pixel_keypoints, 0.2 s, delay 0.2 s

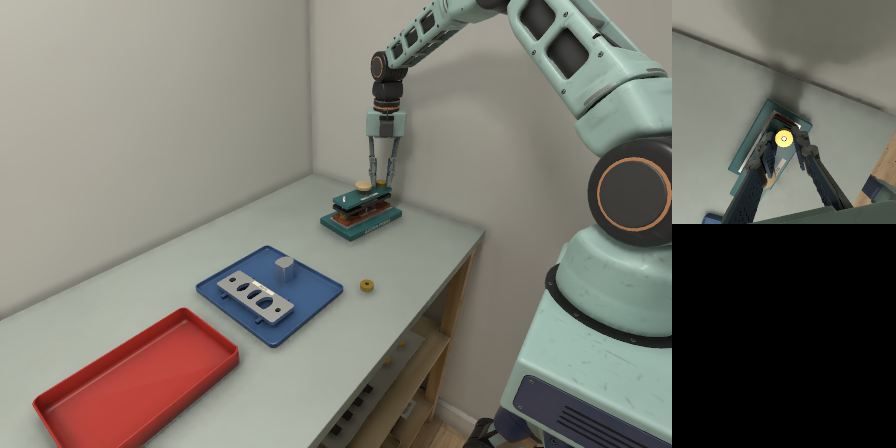R 123 -124 993, 0 86 51, 100 3 -4, 27. Base. Camera 514, 1 -86 -52

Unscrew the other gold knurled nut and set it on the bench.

R547365501541432493547428507 B500500500
